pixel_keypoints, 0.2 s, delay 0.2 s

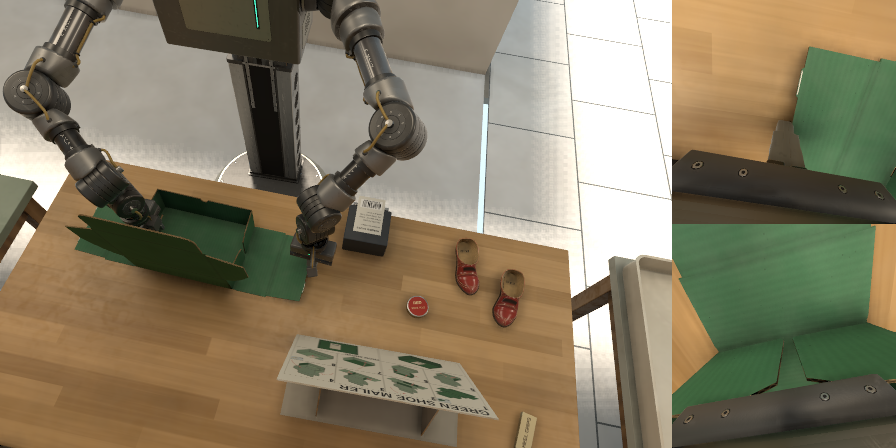R -504 38 1229, -1 48 88, 21 -86 47, 64. L -65 116 1206, -8 55 83, -96 -26 8, 0. Base. Camera 1144, 5 -47 -88

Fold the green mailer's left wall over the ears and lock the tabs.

R303490508315540508326506505 L481510487465550475473553479 B500500500
